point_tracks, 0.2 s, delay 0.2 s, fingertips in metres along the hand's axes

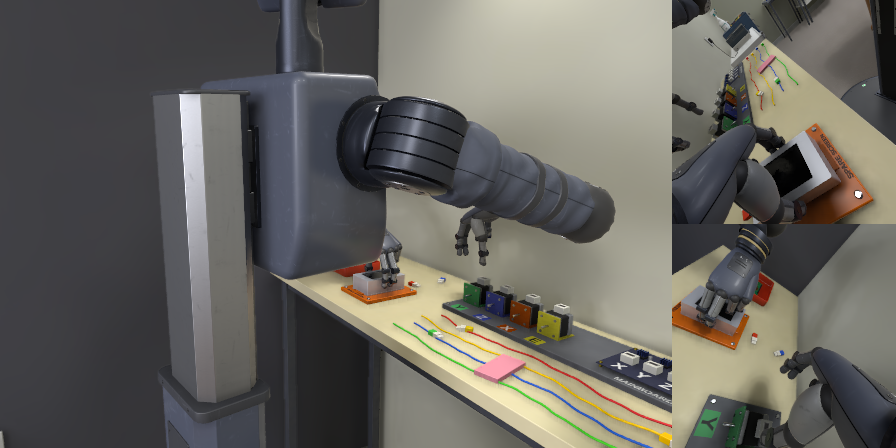R 320 72 1245, 0 98 20, -26 -20 94, 75, tips 14 1 125, 24 92 126, 7 91 126, -10 40 66, -21 39 60. L 108 138 1333, 1 98 21, -50 -17 85, 62, tips 15 -6 124, 24 -84 125, 6 -83 124, -10 -43 56, -22 -41 51. Base. Camera 440, 0 -98 -20
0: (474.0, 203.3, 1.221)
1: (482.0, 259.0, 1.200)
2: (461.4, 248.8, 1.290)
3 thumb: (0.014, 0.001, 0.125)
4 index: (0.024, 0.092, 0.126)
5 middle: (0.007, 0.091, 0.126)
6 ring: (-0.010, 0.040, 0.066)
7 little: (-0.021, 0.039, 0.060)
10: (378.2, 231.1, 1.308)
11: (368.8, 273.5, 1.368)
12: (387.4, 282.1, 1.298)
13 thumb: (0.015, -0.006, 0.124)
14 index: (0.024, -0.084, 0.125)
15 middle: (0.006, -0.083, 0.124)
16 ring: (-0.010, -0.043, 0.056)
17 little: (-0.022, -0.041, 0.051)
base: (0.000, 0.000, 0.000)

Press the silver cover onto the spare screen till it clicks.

0: (474.5, 203.7, 1.224)
1: (482.4, 259.2, 1.203)
2: (461.8, 249.1, 1.293)
3 thumb: (0.015, 0.001, 0.125)
4 index: (0.024, 0.091, 0.126)
10: (378.0, 229.3, 1.310)
11: (369.7, 272.5, 1.362)
12: (384.9, 279.5, 1.305)
13 thumb: (0.018, -0.044, 0.118)
14 index: (0.023, -0.067, 0.123)
15 middle: (0.005, -0.067, 0.121)
16 ring: (-0.010, -0.044, 0.055)
17 little: (-0.021, -0.041, 0.051)
